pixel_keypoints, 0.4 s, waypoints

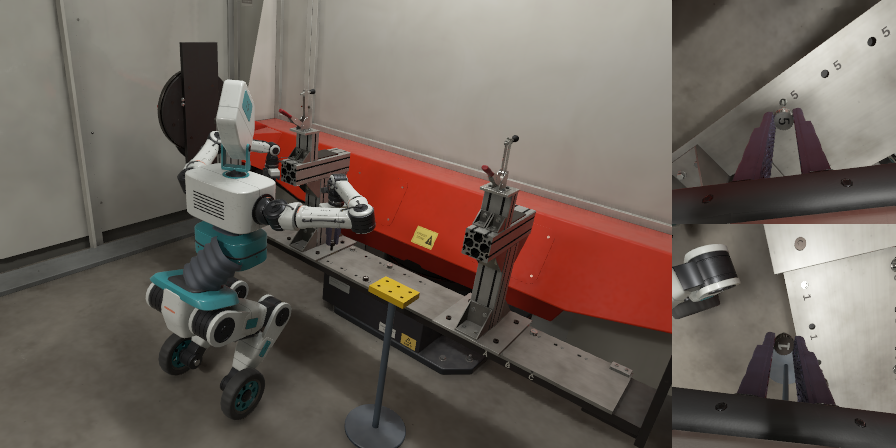R -15 71 2048, -10 91 41, 89 -11 45, 24. L -331 -134 2578, -7 91 41, 35 41 -84, 23. Base. Camera 1043, 7 -91 -41

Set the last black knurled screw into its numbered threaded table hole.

R497484513494526511496522514 L436427500436461502434458497 B500500500
